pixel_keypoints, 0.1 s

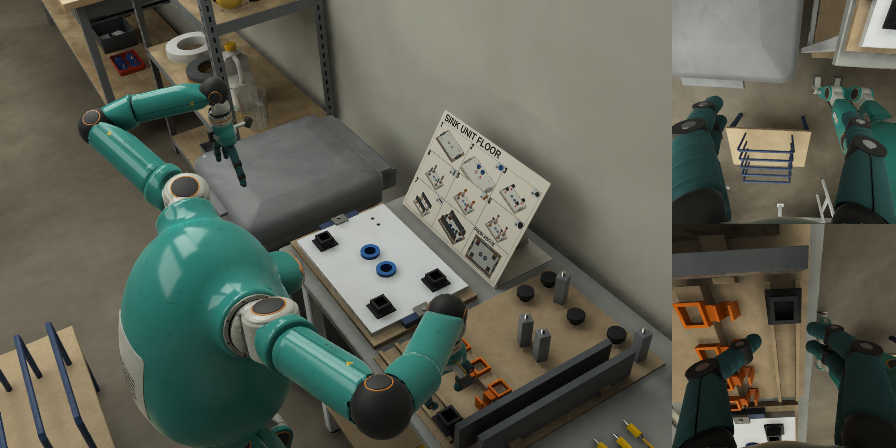R 221 343 1444, 8 77 63, -87 36 -33, 50, tips 0 -34 145, 12 33 147, -12 33 147. L -281 -152 1919, 9 77 64, 48 52 -70, 126, tips 0 75 145, 12 -74 147, -12 -74 147. Base. Camera 2158, -9 -76 -64

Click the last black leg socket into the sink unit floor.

R613706493627751494597777492t500500500i500500500m500500500 L387359500406435500386397500 B500500500
